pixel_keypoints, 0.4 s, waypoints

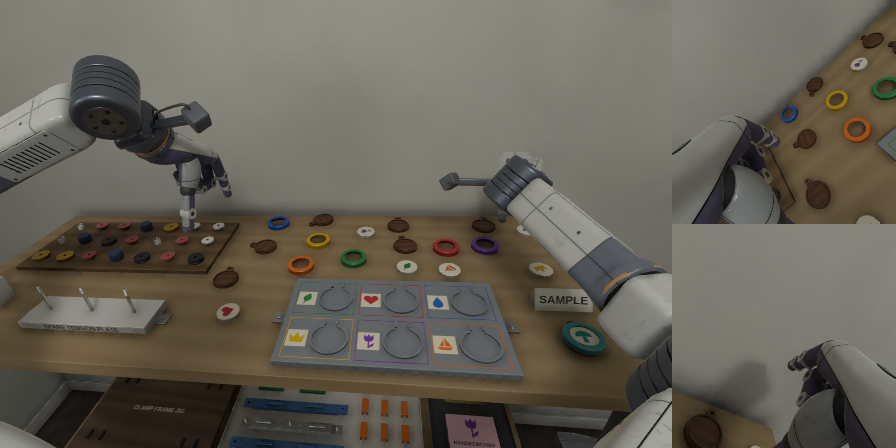R 347 -68 744, 34 43 84, 26 -90 35, 72, tips 15 -12 123, 15 106 124, 6 43 75, -10 40 66, -21 39 60. L -210 -29 600, 7 86 51, -26 50 -82, 72, tips 15 12 123, 15 -105 124, 6 -43 75, -10 -40 66, -21 -39 60. Base. Camera 458, -7 -86 -51

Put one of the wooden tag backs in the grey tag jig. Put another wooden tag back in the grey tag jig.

R686407489652485496675445490t500500500i500500500m500500500r500500500l500500500 L354365500356494496388453503t500500500i500500500m500499500r499500500l500500500 B500500500
